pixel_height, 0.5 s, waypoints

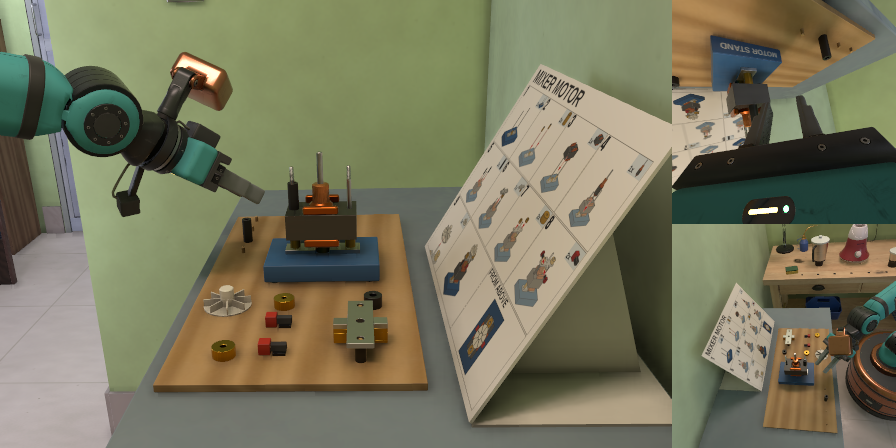R -129 262 863, 63 59 50, -62 0 78, 34. Camera 379, -1 34 94, 100 3 0

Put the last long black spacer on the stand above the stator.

R224212065500491500500
